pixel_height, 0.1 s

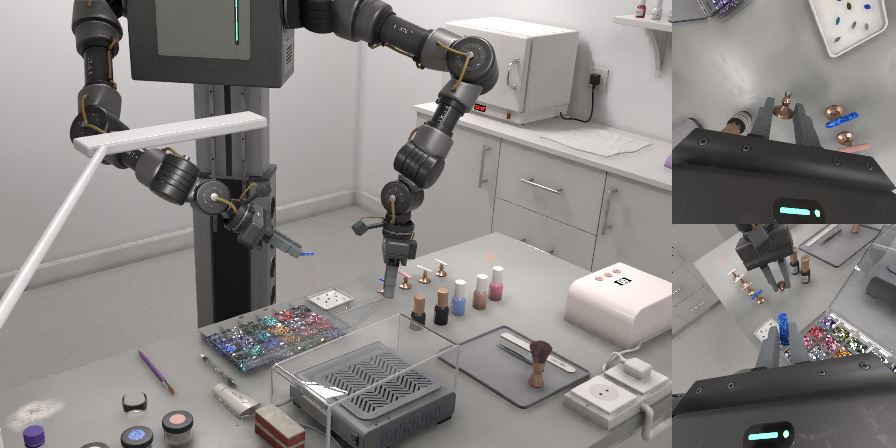R -67 693 1539, 82 56 9, 10 1 -100, 14. L 135 792 1560, -10 99 -14, 1 14 99, 28. Camera 846, 1 38 92, 100 -3 0

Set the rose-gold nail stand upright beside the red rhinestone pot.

R294248154500500500495 L382289056499488518495
